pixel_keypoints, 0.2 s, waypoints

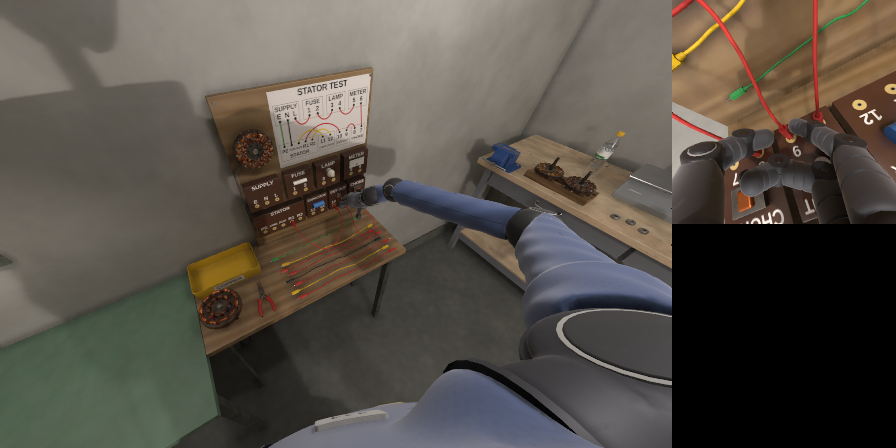R 56 -97 1215, -35 6 94, -93 -17 -34, 0, tips 0 -24 169, 15 15 178, -15 -25 119. Base. Head -20 45. Camera 931, 0 -70 -72

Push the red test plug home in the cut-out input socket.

R521466502512471502508470502t500500500i500500500m500500501 B500500500 E503500
